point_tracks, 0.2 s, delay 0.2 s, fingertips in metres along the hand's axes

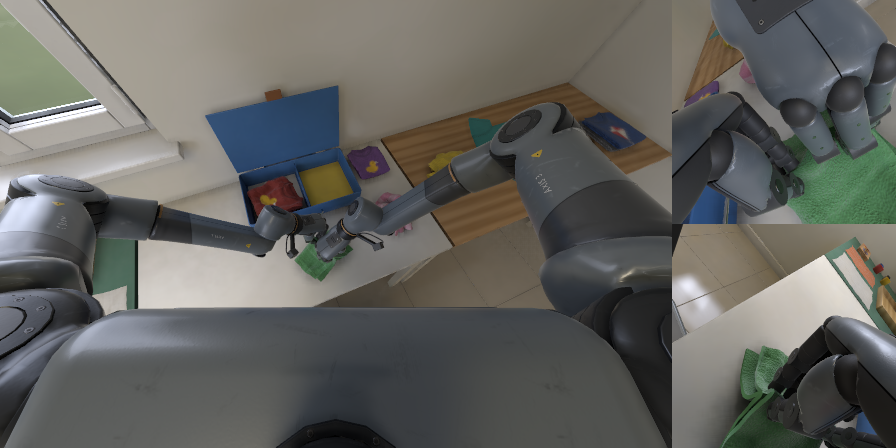R -17 105 734, -5 35 94, -85 48 -23, 3, tips 15 32 124, 24 52 125, 6 51 125, -13 48 121. L -60 49 763, 2 48 88, -85 47 -24, 4, tips 18 -31 124, 24 -50 125, 6 -52 125, -13 -47 121. Base. Head 0 63. Camera 774, 0 -45 -89
0: (330.9, 245.6, 0.621)
1: (332.7, 253.2, 0.736)
2: (326.8, 256.8, 0.731)
3 thumb: (0.015, 0.032, 0.124)
4 index: (0.024, 0.052, 0.125)
5 middle: (0.006, 0.051, 0.125)
6 ring: (-0.013, 0.048, 0.121)
10: (313.6, 220.2, 0.658)
11: (314.2, 239.2, 0.760)
12: (320.3, 235.8, 0.766)
13 thumb: (0.018, -0.031, 0.124)
14 index: (0.024, -0.050, 0.125)
15 middle: (0.006, -0.052, 0.125)
16 ring: (-0.013, -0.047, 0.121)
base: (0.000, 0.000, 0.000)
head: (-0.002, 1.099)

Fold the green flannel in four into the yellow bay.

0: (330.3, 240.1, 0.586)
1: (332.7, 248.6, 0.701)
2: (327.2, 251.9, 0.697)
3 thumb: (0.020, 0.066, 0.109)
4 index: (0.022, 0.032, 0.116)
5 middle: (0.006, 0.040, 0.119)
6 ring: (-0.013, 0.044, 0.119)
10: (312.3, 212.5, 0.622)
11: (313.5, 232.9, 0.726)
12: (318.8, 230.0, 0.731)
13 thumb: (0.021, -0.064, 0.110)
14 index: (0.022, -0.030, 0.115)
15 middle: (0.006, -0.041, 0.119)
16 ring: (-0.013, -0.047, 0.120)
